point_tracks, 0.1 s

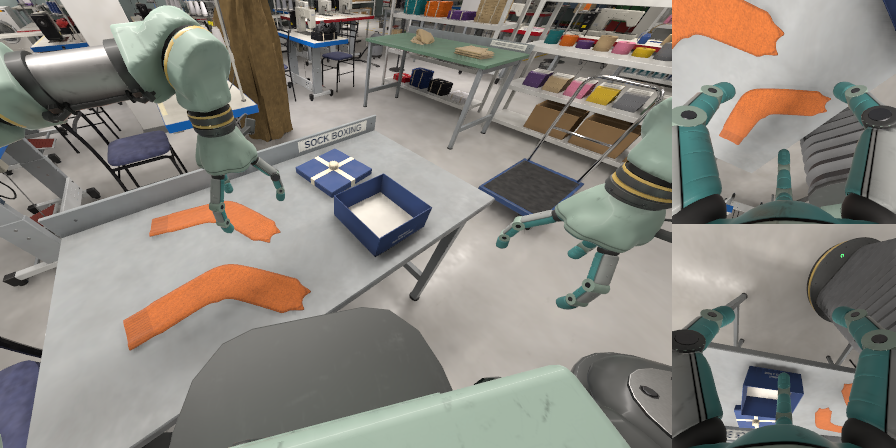R 355 66 376, 0 68 74, -95 24 -21, 118, tips 0 -68 147, 58 33 147, -58 33 147. L -182 -45 452, 0 68 74, 95 -23 21, 119, tips 0 68 147, 58 -34 147, -58 -34 147. Base. Head -11 48. Camera 505, 0 -67 -74
0: (611.2, 211.0, 0.287)
1: (576.2, 251.4, 0.390)
2: (514.4, 273.8, 0.361)
3: (0.000, -0.068, 0.147)
4: (0.058, 0.033, 0.147)
5: (-0.058, 0.033, 0.147)
10: (222.8, 145.3, 0.364)
11: (279.2, 193.9, 0.467)
12: (207.8, 208.0, 0.438)
13: (0.000, 0.068, 0.147)
14: (0.058, -0.034, 0.147)
15: (-0.058, -0.034, 0.147)
base: (0.000, 0.000, 0.000)
head: (-0.196, 0.830)

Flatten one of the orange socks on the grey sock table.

0: (546.9, 200.6, 0.309)
1: (521.7, 239.7, 0.415)
2: (475.1, 264.2, 0.379)
3: (0.000, -0.062, 0.147)
4: (0.048, 0.028, 0.147)
5: (-0.048, 0.028, 0.147)
10: (205.3, 145.1, 0.380)
11: (259.0, 190.7, 0.486)
12: (198.1, 207.4, 0.450)
13: (0.000, 0.063, 0.147)
14: (0.048, -0.028, 0.147)
15: (-0.049, -0.028, 0.147)
